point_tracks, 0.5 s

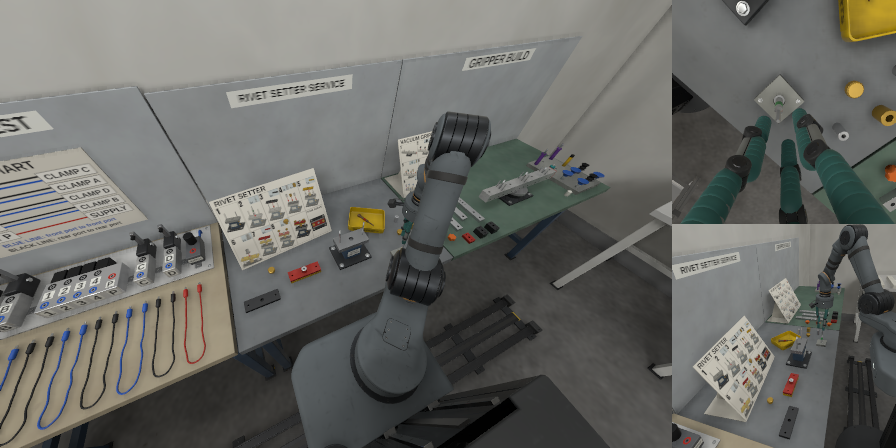R 278 52 880, 0 65 76, -40 -70 59, 29. Camera 823, 0 -66 -75
0: (414.0, 215.8, 0.788)
1: (409.5, 240.9, 0.865)
2: (402.2, 231.9, 0.894)

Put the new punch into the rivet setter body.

0: (410.3, 226.9, 0.824)
1: (406.4, 250.3, 0.900)
2: (399.3, 241.4, 0.929)
